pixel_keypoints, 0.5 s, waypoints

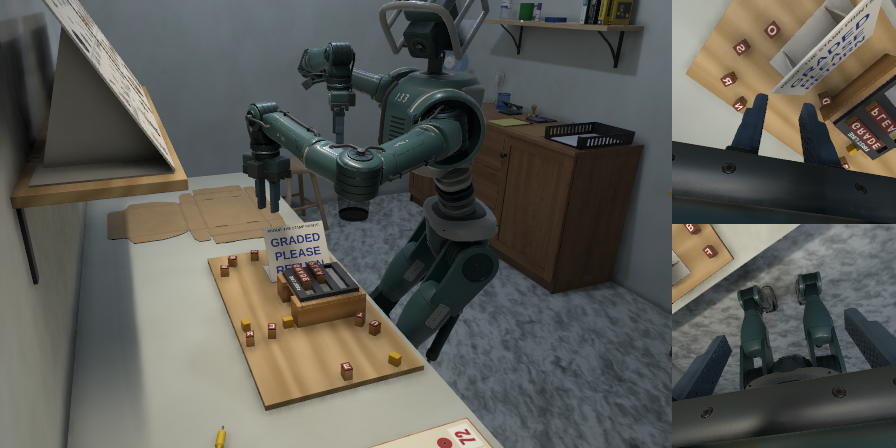R 5 -247 1471, -1 92 39, -7 -39 92, 110. L -159 -44 1256, 0 93 38, 79 24 -57, 32. Base. Camera 628, 1 -92 -39

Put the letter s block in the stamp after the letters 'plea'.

R502298500 L416443571428509583407511555
